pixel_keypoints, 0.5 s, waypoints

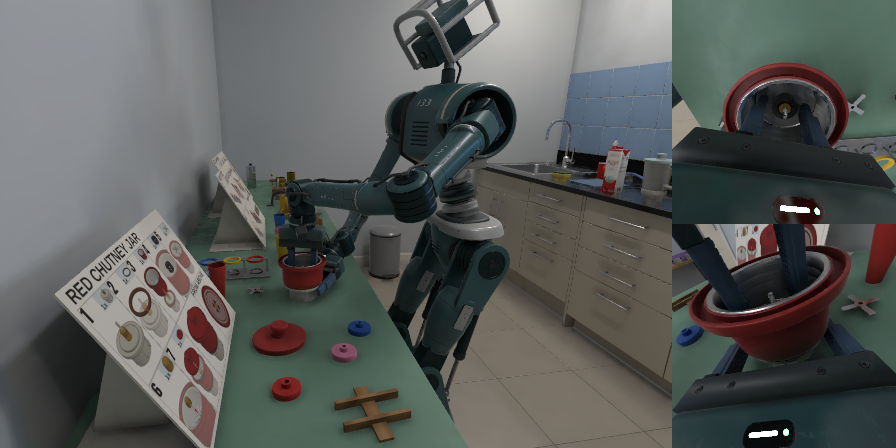R -84 160 1031, -50 48 -72, -85 -13 51, 94. L -84 123 1018, 0 96 28, -99 -5 15, 44. Base. Camera 463, 0 -96 -27

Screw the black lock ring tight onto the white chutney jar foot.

R491553500483596503452585496 L466503500458576472475565527 B500500500
